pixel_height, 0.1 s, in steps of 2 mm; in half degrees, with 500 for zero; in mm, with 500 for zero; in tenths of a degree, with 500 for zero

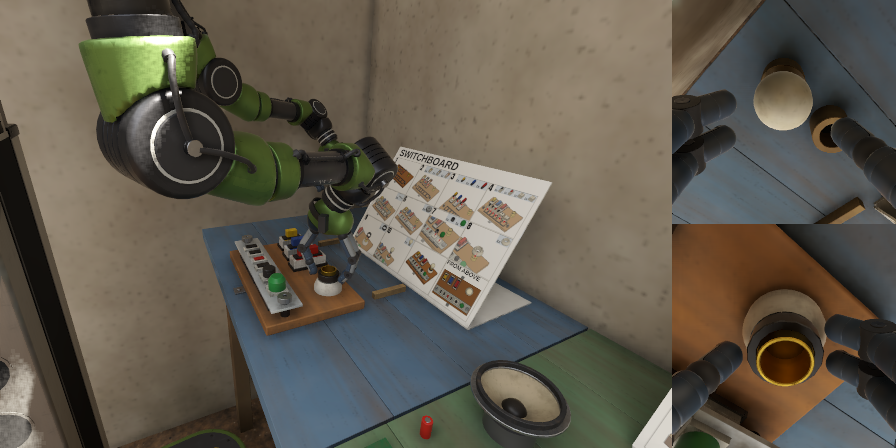R -5 345 622, 0 100 0, 95 0 -32, 48, tips 0 -33 145, 12 32 147, -12 32 146. L -8 301 1095, 0 100 0, 92 0 -40, 55, tips 0 37 146, 12 -35 146, -12 -36 147. Base. Camera 1226, 1 36 93, 100 -3 0

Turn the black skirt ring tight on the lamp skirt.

R334269440500500500501t500500500i500500500m500500500 L330187463500500500499t500500500i500500500m500501500 B500500500
